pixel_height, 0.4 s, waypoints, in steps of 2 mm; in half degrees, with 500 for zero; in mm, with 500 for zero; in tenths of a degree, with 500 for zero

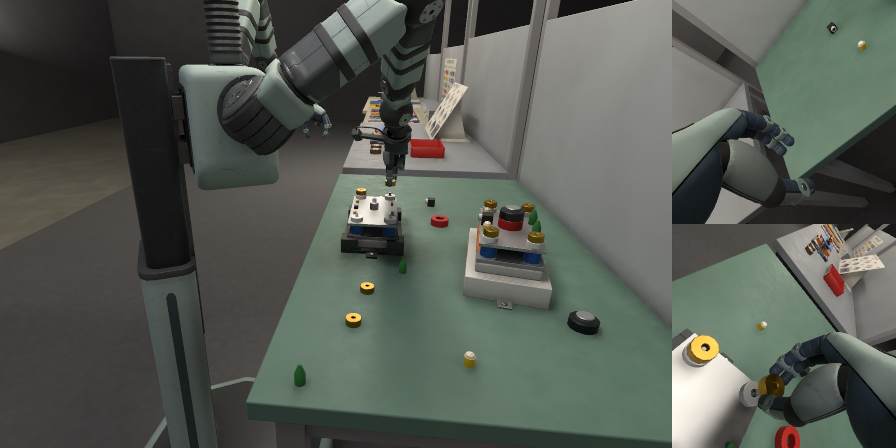R 136 281 1006, 0 100 -1, 22 1 97, 19, tips 12 23 104, 20 54 105, 5 55 105, -8 36 47. L -64 232 1373, 1 100 0, -100 1 -3, 37, tips 12 -15 105, 20 -64 105, 5 -64 105, -8 -34 55. Base. Camera 1248, 0 37 93, 100 -1 0

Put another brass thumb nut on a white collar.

R389180482501496500485t501512497i499495499m500495498r500500500 L315133508t500500500i500500500m500500500r500500499 B500500500
